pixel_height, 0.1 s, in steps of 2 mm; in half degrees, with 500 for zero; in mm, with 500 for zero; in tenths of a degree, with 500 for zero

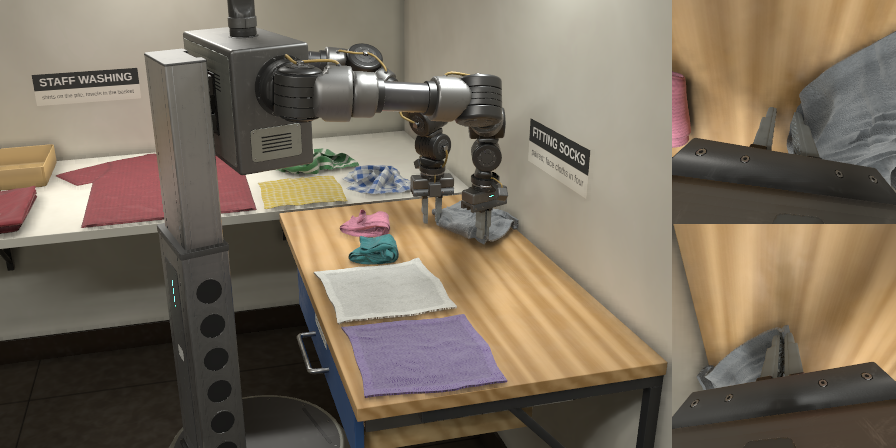R 346 770 1849, 0 100 1, -85 0 -52, 4. L 235 791 2018, -1 100 0, 100 1 9, 23. Base. Camera 1608, -1 37 93, 100 3 0

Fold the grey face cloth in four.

R482232419500500500498 L431219406500500500501 B500500500
